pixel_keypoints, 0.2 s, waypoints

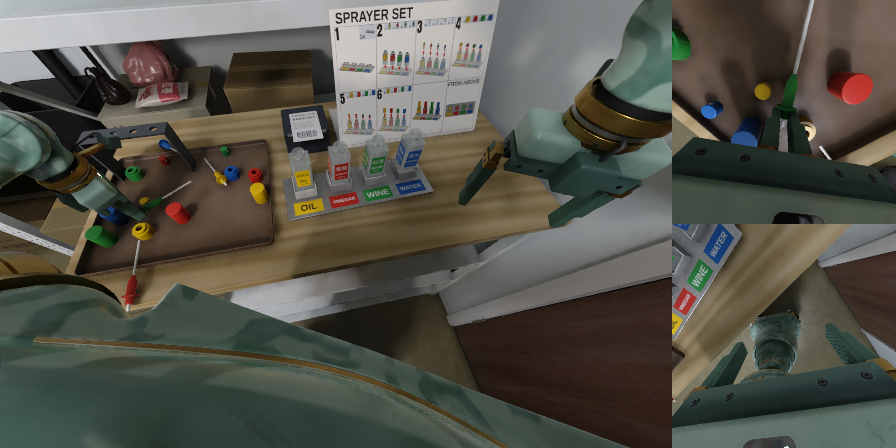R 243 -25 311, 0 51 86, 95 27 -16, 110. L -448 -26 503, 6 44 90, 79 53 -31, 12. Base. Head 18 60. Camera 458, 0 -50 -87

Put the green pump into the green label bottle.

R759360501 L236406433297472445294464440 B500500500
